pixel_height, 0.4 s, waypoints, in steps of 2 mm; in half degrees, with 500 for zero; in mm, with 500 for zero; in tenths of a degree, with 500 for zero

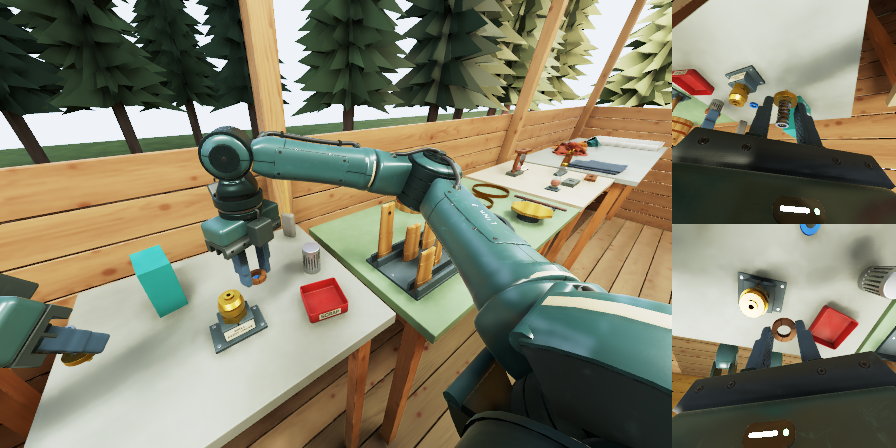R -144 279 315, 0 100 0, 50 0 87, 32. L -297 249 161, 0 88 48, -100 0 0, 30. Base. Camera 1205, 0 50 87, 100 0 0

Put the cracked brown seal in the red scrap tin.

R315269449500487500490 L076342478500500500496 B500500500
